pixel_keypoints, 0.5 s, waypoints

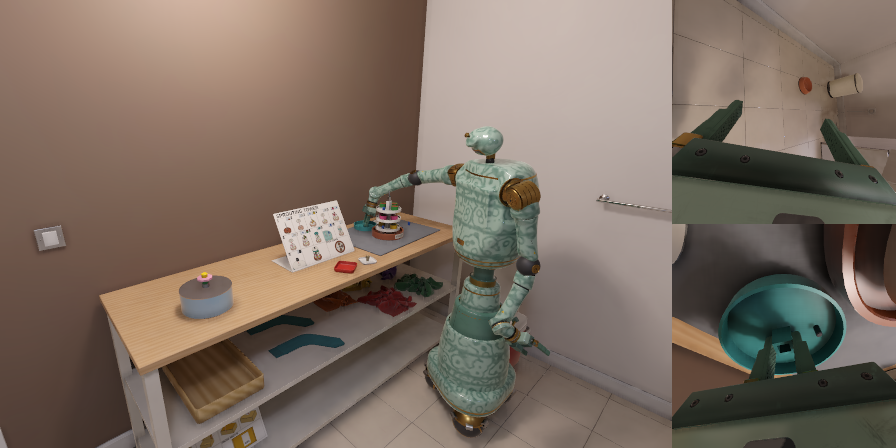R 191 0 2365, -29 93 22, 24 29 -92, 23. L 885 570 1606, 79 60 8, 34 -32 -89, 110. Base. Camera 1621, 0 -95 -30

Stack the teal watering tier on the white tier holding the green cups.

R534448486528474481529475490 L677664499 B500500500
